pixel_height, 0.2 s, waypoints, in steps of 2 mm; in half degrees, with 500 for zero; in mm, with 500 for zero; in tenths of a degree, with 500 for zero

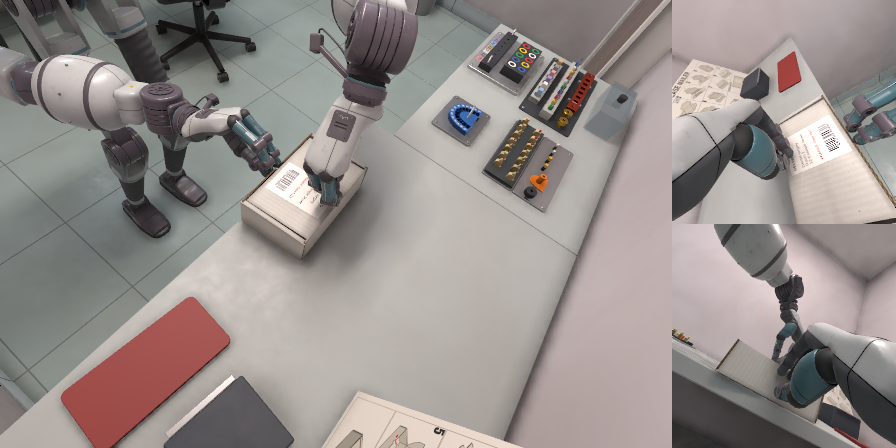R -25 606 485, 75 42 -52, 35 -91 -24, 15, tips 21 40 154, 29 76 154, 6 76 154. L 89 547 405, 17 99 3, 41 -10 91, 0, tips 18 -51 152, 31 -62 154, 5 -64 154. Base. Camera 1498, 15 85 51, 98 -18 0

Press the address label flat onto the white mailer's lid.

R270167446500502501501t500500500i500501500m500500500 L335191474500502500500t502500500i500499501m500499500 B500500500
